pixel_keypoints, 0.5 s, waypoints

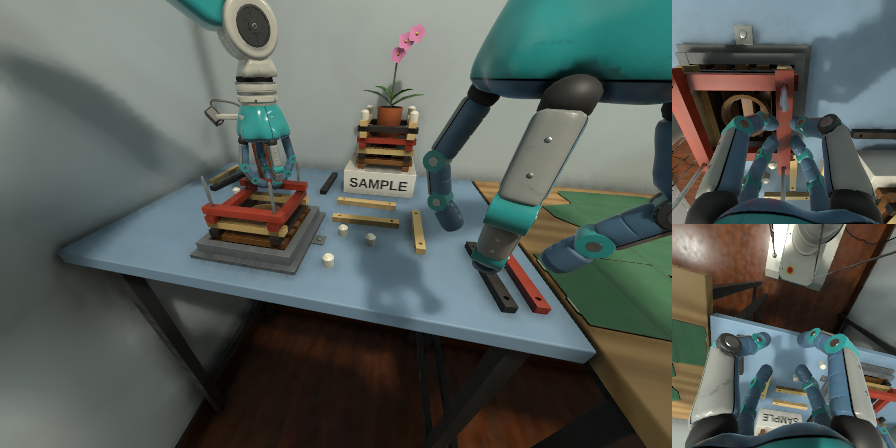R 106 5 142, 0 83 55, -73 -38 57, 44, tips 0 -28 123, 28 0 123, 0 29 123, -28 0 123. L -120 -83 419, 0 84 55, -54 -46 70, 20, tips 0 17 122, 17 0 122, 0 -17 122, -17 0 122. Base. Head 12 33. Camera 246, 0 -84 -54

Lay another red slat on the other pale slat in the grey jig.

R809110502735547490610482509i501500500m500500500r500500500 L424329508433431502439440511t500501500i501500500m500499500r499500500 E499500
